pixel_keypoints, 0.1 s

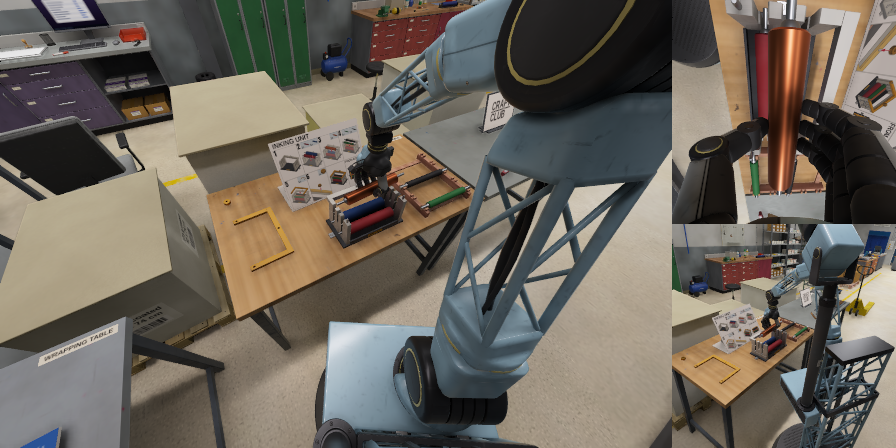R 132 -139 827, 4 52 85, -48 -74 47, 36, tips 0 -31 175, 30 29 177, 0 28 178, -30 28 178. Base. Head 3 52. Camera 769, 0 -62 -79

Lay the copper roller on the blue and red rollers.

R536411506537452509530441501t500529489i500484495m500483495r500483495 B500500500
